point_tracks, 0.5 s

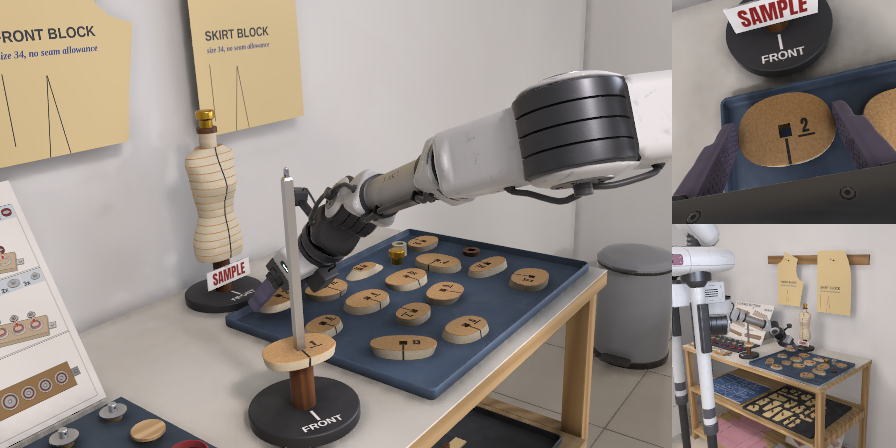R -87 103 1046, -51 56 65, 64 -27 72, 80. Base. Camera 1213, -5 -95 -30
0: (316.1, 248.3, 0.967)
1: (253.6, 302.6, 1.010)
2: (299.7, 280.3, 1.082)
base: (0.000, 0.000, 0.000)

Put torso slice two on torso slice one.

0: (307.1, 175.0, 0.898)
1: (245.3, 232.5, 0.956)
2: (300.8, 216.3, 1.015)
